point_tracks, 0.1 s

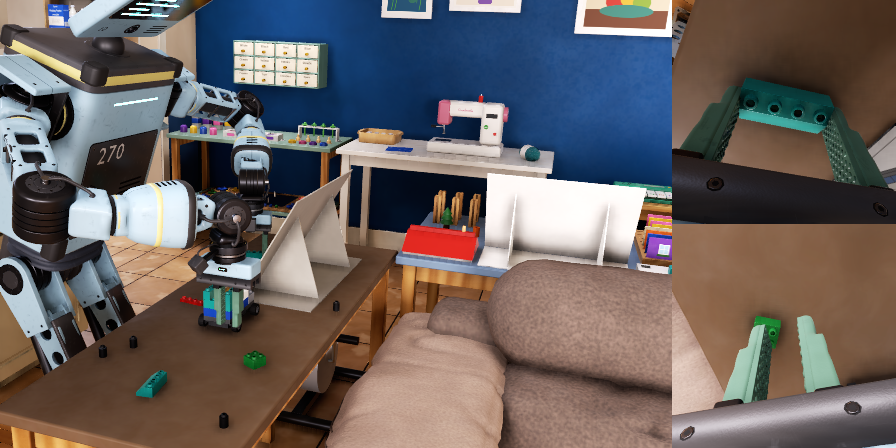R -204 180 1316, -3 96 27, -95 -11 28, 22. L -240 84 1958, -4 96 28, 100 4 2, 62. Base. Camera 655, 4 -96 -28
0: (227.5, 257.6, 1.284)
1: (238.1, 319.2, 1.310)
2: (218.0, 315.7, 1.322)
10: (250.6, 211.6, 1.925)
11: (264.8, 253.1, 1.959)
12: (235.6, 252.0, 1.957)
base: (0.000, 0.000, 0.000)

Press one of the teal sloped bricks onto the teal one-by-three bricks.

0: (227.5, 257.6, 1.284)
1: (238.1, 319.1, 1.310)
2: (217.9, 315.7, 1.322)
10: (249.1, 208.2, 1.898)
11: (261.8, 250.3, 1.931)
12: (235.8, 249.2, 1.931)
